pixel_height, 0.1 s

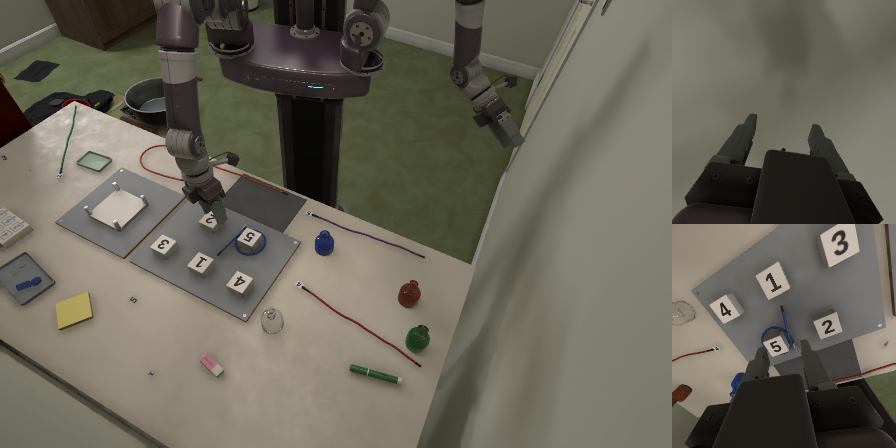R -272 807 652, 10 99 -5, -73 10 68, 46. L 505 696 839, 61 54 -58, 10 67 74, 74. Base. Camera 956, 4 79 61, 100 -5 0

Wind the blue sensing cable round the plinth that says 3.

R210221134492493510500 L516148249489473521496 B500500500
